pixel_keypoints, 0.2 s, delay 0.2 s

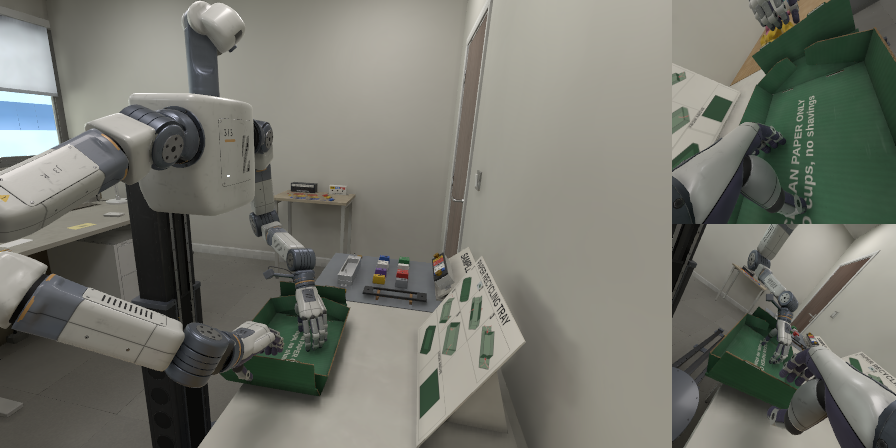R -166 285 713, 11 79 60, 32 -60 73, 45, tips 15 17 124, 21 78 126, 4 78 125, -12 79 122, -27 81 109. L -88 323 990, -3 97 26, -36 -25 90, 83, tips 15 1 125, 22 -96 125, 4 -99 124, -13 -97 122, -28 -96 107. Base. Camera 588, 3 -97 -26

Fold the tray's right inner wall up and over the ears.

R398679482404758475422709485t500498500i500501500m500500500r500500500l499500500 L469614509464657506473684514t500501500i500500500m500503501r500501500l500499499 B500500500
